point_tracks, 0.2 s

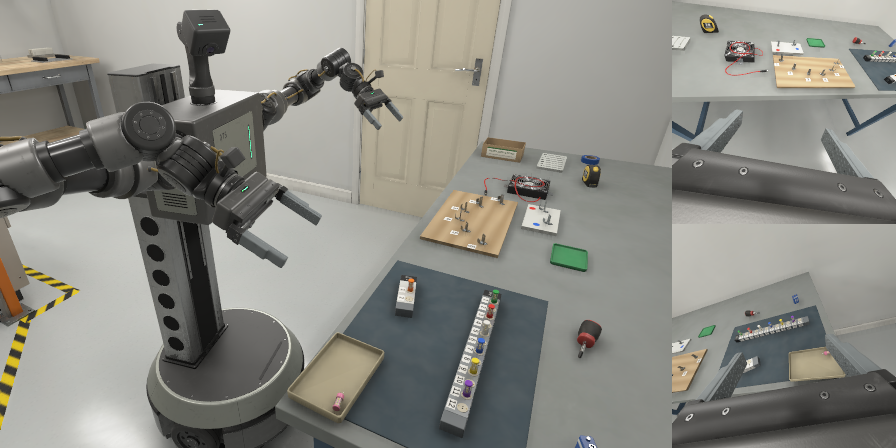R -61 20 681, 84 54 -6, -39 52 -76, 110. L 178 -347 1457, 60 77 -19, -68 38 -62, 110. Camera 571, 0 -88 -47
0: (233.5, 194.4, 0.689)
1: (313.7, 214.5, 0.731)
2: (275.6, 259.4, 0.632)
10: (365.8, 94.7, 1.480)
11: (375.8, 124.8, 1.416)
12: (399.1, 115.8, 1.497)

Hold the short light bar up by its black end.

0: (233.1, 196.2, 0.687)
1: (308.7, 220.7, 0.716)
2: (283.5, 253.5, 0.649)
10: (366.9, 96.4, 1.473)
11: (379.7, 124.9, 1.418)
12: (396.5, 119.5, 1.474)
